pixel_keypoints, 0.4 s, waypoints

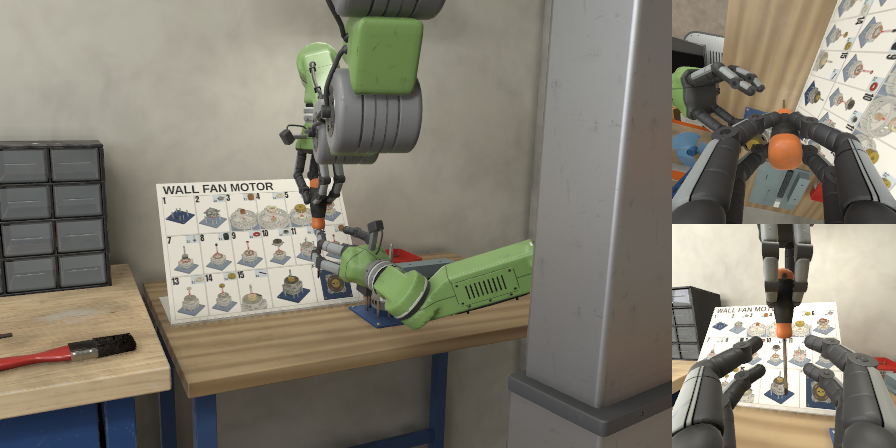R -5 34 1162, -52 -35 78, 85 -9 52, 46, tips 18 -31 147, 18 31 147, -18 31 147, -18 -31 146. L -34 -52 1196, -1 98 19, -64 -15 75, 7, tips 19 12 145, 18 -11 145, -18 -10 145, -18 12 145. Base. Camera 423, 1 -98 -19

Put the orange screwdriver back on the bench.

R515525534467511536496506537t500500499i500500500m500500500r500500500 L482369500479458498485461502t498490495i505517492m505517492r505480490 B500500500
